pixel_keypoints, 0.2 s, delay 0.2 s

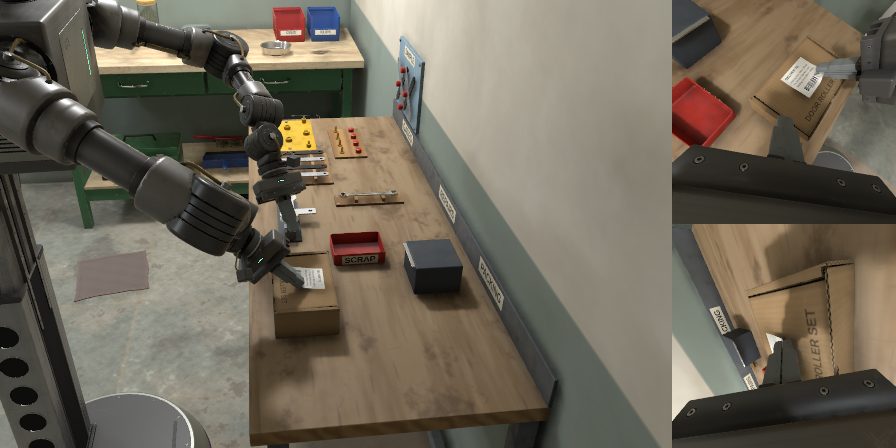R -83 123 1348, 69 57 44, -71 64 29, 0. L -101 5 1456, 33 94 -7, -85 27 -46, 0. Base. Camera 1742, 1 -86 -52

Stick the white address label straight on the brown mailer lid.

R419537499 L454460459466538458477532460 B500500500
